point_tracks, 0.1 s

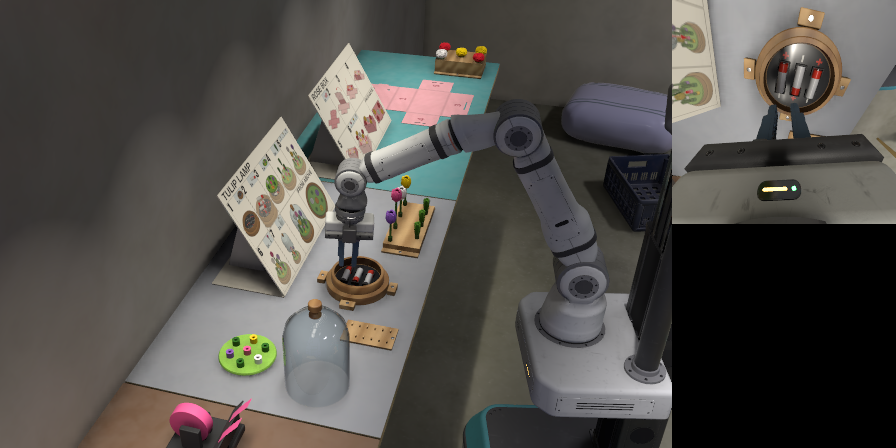R 28 86 1867, -3 85 53, 100 4 0, 19. Camera 1209, -1 -83 -56
0: (348.9, 216.0, 1.803)
1: (338.7, 258.8, 1.867)
2: (354.9, 259.5, 1.867)

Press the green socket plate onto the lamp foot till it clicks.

0: (337.9, 219.3, 1.778)
1: (326.1, 264.7, 1.832)
2: (343.2, 262.7, 1.844)
